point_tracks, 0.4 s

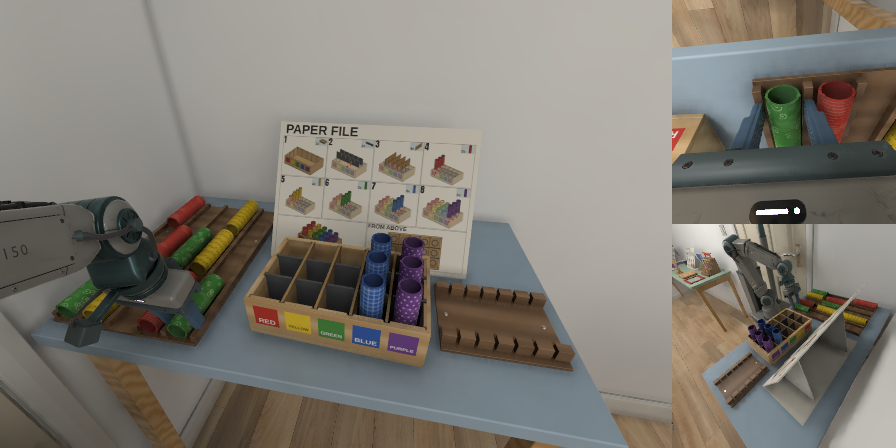R -255 156 505, 6 67 74, -98 -9 16, 44. Camera 427, -1 -84 -54
0: (143.6, 278.7, 0.416)
1: (199.1, 319.9, 0.500)
2: (164.5, 314.3, 0.510)

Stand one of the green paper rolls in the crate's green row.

0: (143.7, 278.9, 0.416)
1: (193.8, 319.0, 0.502)
2: (170.1, 315.3, 0.509)
